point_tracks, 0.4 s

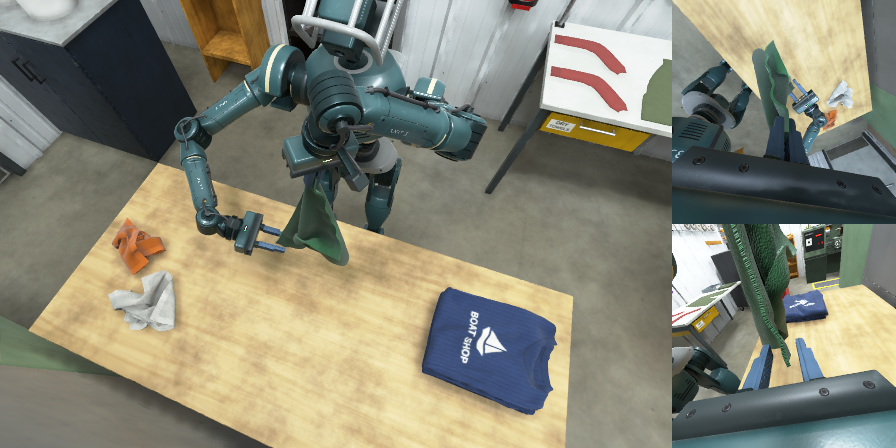R -149 52 930, 95 29 14, -20 87 -45, 33. L -45 -82 615, -21 35 91, -90 30 -32, 3. Base. Camera 1936, -3 -47 -88
0: (239.6, 229.4, 0.913)
1: (284.4, 233.2, 0.942)
2: (279.4, 250.1, 0.918)
10: (321.9, 141.4, 0.506)
11: (304.9, 180.5, 0.612)
12: (316.3, 177.3, 0.619)
base: (0.000, 0.000, 0.000)

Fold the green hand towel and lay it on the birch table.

0: (239.5, 229.4, 0.913)
1: (282.8, 238.2, 0.935)
2: (280.8, 244.7, 0.926)
10: (321.9, 141.3, 0.506)
11: (305.6, 180.1, 0.612)
12: (315.6, 177.3, 0.619)
